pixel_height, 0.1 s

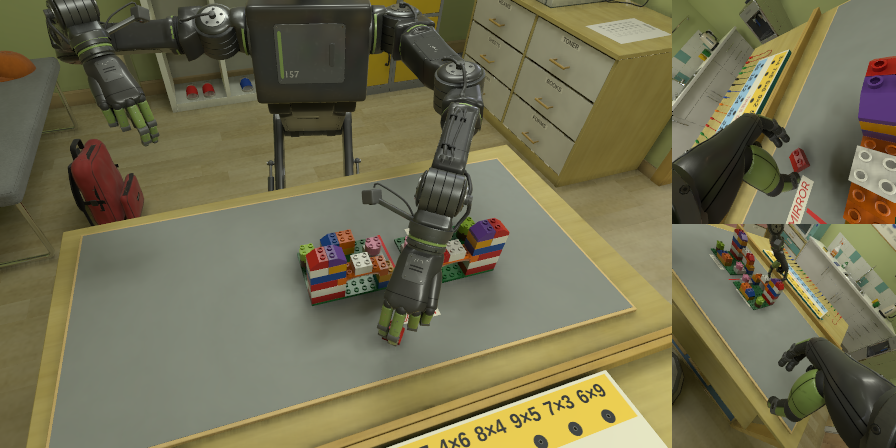R -367 462 701, 0 100 2, 62 1 -78, 48, tips 15 15 124, 24 78 126, 6 78 125, -10 40 66, -22 39 59. L 106 610 381, 1 100 -1, 39 0 92, 48, tips 15 -15 124, 24 -78 125, 6 -78 125, -10 -41 66, -21 -39 60. Base. Camera 673, 1 71 70, 100 -1 0

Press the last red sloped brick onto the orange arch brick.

R141129211500500500499t500500500i500500500m500499500r500500500l501500499 L395319057500500500499t500500500i500500500m500500500l500500500 B500500500
